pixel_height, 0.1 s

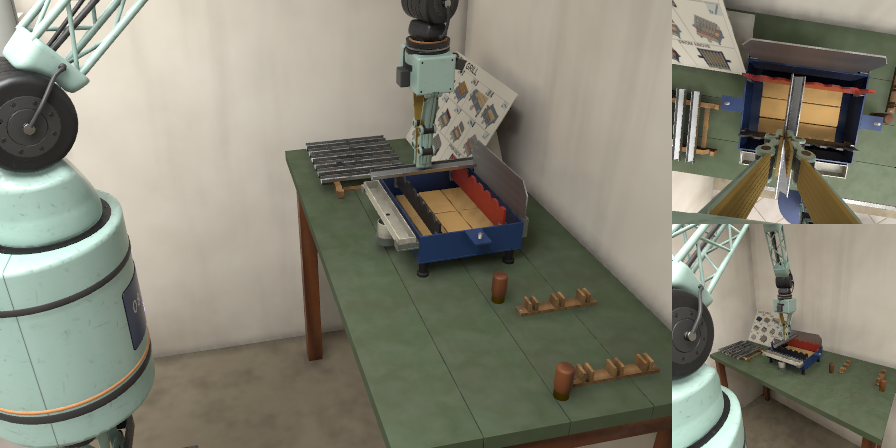R 175 600 1366, 0 100 1, 22 1 -98, 4. Base. Camera 795, -1 49 87, 100 3 0

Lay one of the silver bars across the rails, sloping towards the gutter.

R435164197499500500496 B500500500
